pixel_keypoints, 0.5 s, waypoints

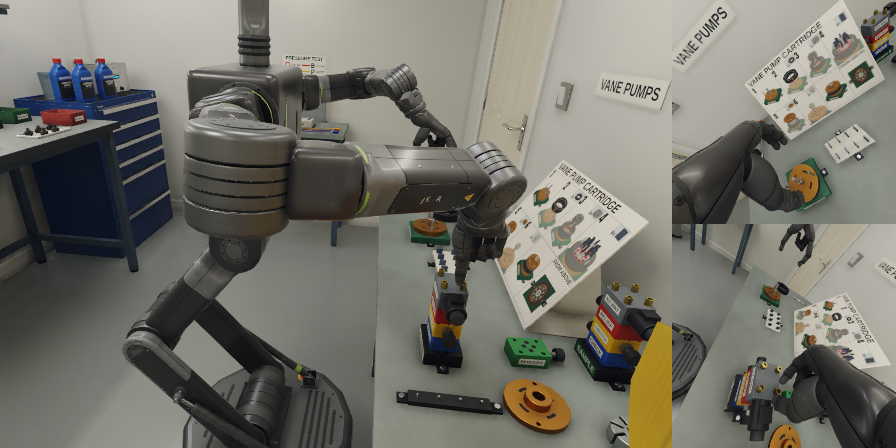R 210 80 667, -4 91 42, 43 -36 82, 8, tips 15 31 124, 15 64 125, 6 44 71, -10 40 64, -22 40 58. L 253 -163 1063, -3 91 41, -99 -8 9, 72, tips 15 -3 125, 23 -90 126, 6 -91 126, -10 -40 66, -22 -39 59. Base. Camera 530, 4 -91 -41

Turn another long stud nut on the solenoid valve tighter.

R627470506621574510610565501t500500500i500499500m500500502r500500501l501499502 L600338500575406500613409500t500501500i500500500m500500500r500500500l500500500 B500500500
